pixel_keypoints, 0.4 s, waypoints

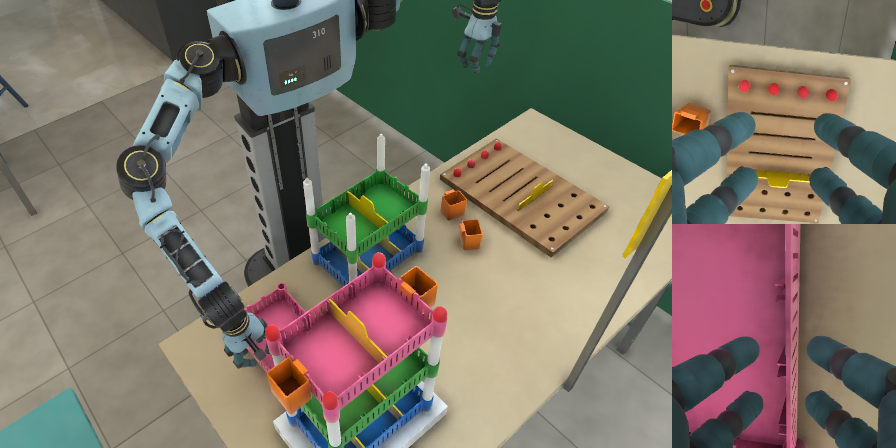R -180 282 1254, 18 58 80, -76 60 -26, 26, tips 19 -21 131, 19 21 131, -19 21 131, -19 -21 131. L 372 -427 1480, 5 67 74, 71 -54 44, 32, tips 18 24 131, 19 -24 131, -19 -24 131, -19 24 131. Base. Camera 1144, -5 -68 -74

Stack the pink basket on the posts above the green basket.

R404663519427687517414704519t500500500i500500500m500500500r500500500 L645194500646250501632265499i500499501m500501499r500499499 B500500500
